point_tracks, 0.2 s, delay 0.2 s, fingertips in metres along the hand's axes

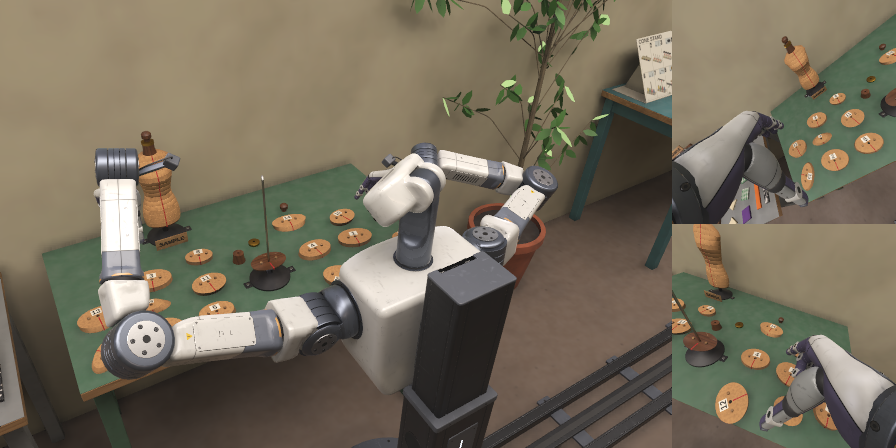R 92 -53 1601, -37 86 36, -51 -51 69, 71, tips 15 -12 123, 16 105 124, 6 44 77, -10 40 71, -22 37 69. L -433 -2 1204, -1 81 59, 51 51 -69, 96, tips 15 12 123, 21 -106 124, 4 -106 125, -13 -107 122, -28 -104 102. Base. Camera 1889, 1 -81 -59
0: (384.7, 166.6, 1.558)
1: (376.6, 212.4, 1.569)
2: (358.9, 196.7, 1.632)
3 thumb: (0.015, -0.012, 0.123)
4 index: (0.016, 0.105, 0.124)
5 middle: (0.006, 0.044, 0.077)
6 ring: (-0.010, 0.040, 0.071)
7 little: (-0.022, 0.037, 0.069)
10: (119.5, 173.7, 1.133)
11: (138.9, 236.5, 1.164)
12: (124.7, 208.6, 1.244)
13 thumb: (0.015, 0.012, 0.123)
14 index: (0.021, -0.106, 0.124)
15 middle: (0.004, -0.106, 0.125)
16 ring: (-0.013, -0.107, 0.122)
17 little: (-0.028, -0.104, 0.102)
base: (0.000, 0.000, 0.000)

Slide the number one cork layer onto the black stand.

0: (383.9, 168.5, 1.569)
1: (374.9, 213.4, 1.583)
2: (358.8, 198.7, 1.642)
3 thumb: (0.015, -0.007, 0.124)
4 index: (0.016, 0.102, 0.125)
5 middle: (0.006, 0.043, 0.074)
6 ring: (-0.010, 0.040, 0.066)
7 little: (-0.021, 0.039, 0.060)
10: (119.5, 173.8, 1.133)
11: (138.9, 236.6, 1.164)
12: (124.7, 208.7, 1.244)
